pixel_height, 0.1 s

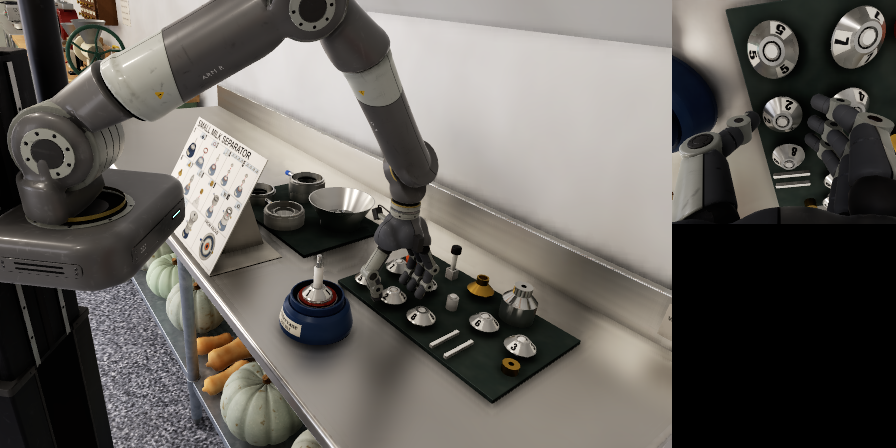R 164 570 882, 1 100 1, 89 -1 45, 65, tips 0 -45 176, 30 43 178, 0 43 178, -30 44 178. Base. Camera 620, 3 44 90, 100 -6 0

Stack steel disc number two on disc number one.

R393290039500500500501t500500500i500500500m500500500r500500500 B500500500
